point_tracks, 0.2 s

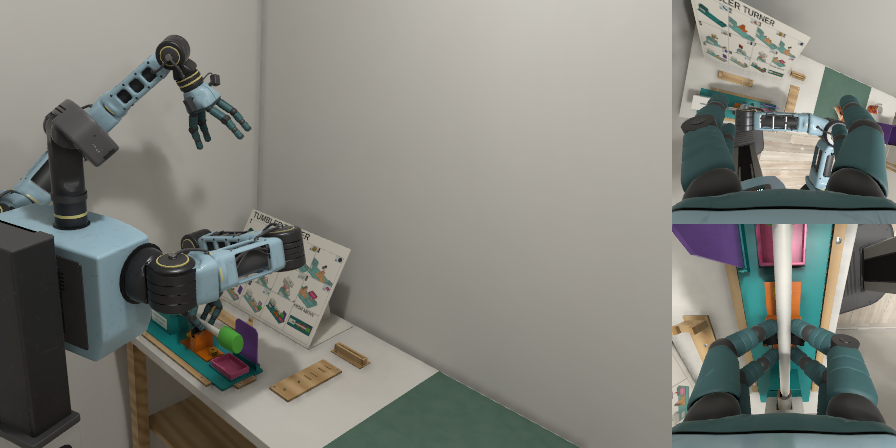R -355 261 1588, -3 95 31, -70 20 -69, 9, tips 19 -12 128, 19 13 130, -19 13 130, -19 -12 129. L -276 -215 1455, 41 78 46, 83 -11 -55, 112, tips 19 66 131, 19 -66 131, -19 -66 131, -19 66 131. Base. Camera 1697, 7 -93 -35
0: (199.2, 279.6, 1.551)
1: (205.7, 319.7, 1.598)
2: (196.4, 323.1, 1.578)
3: (0.019, -0.012, 0.128)
4: (0.019, 0.013, 0.130)
5: (-0.019, 0.013, 0.130)
6: (-0.019, -0.012, 0.129)
10: (195.4, 90.8, 1.399)
11: (241.4, 129.2, 1.419)
12: (201.9, 139.8, 1.491)
13: (0.019, 0.066, 0.131)
14: (0.019, -0.066, 0.131)
15: (-0.019, -0.066, 0.131)
16: (-0.019, 0.066, 0.131)
base: (0.000, 0.000, 0.000)

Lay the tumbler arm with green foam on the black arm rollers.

0: (199.4, 281.2, 1.552)
1: (203.3, 321.1, 1.599)
2: (196.7, 323.5, 1.585)
3: (0.019, -0.008, 0.127)
4: (0.019, 0.003, 0.125)
5: (-0.019, 0.001, 0.125)
6: (-0.019, -0.002, 0.126)
10: (195.5, 90.8, 1.399)
11: (241.4, 129.2, 1.419)
12: (202.0, 139.8, 1.490)
